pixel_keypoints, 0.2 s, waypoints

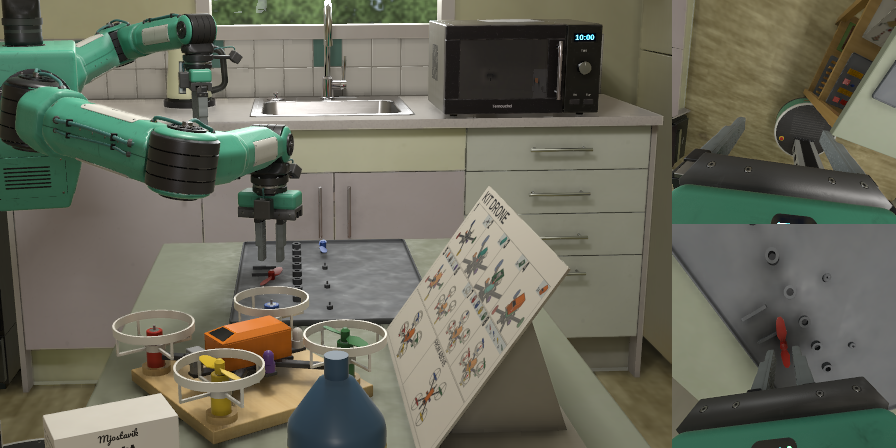R -121 57 1840, 0 97 24, 96 6 -27, 24. L -316 -241 2292, 0 97 24, 25 23 -94, 110. Base. Camera 1341, -1 -97 -24

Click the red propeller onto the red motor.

R433454501424547501446549500 L362267500 B500500500
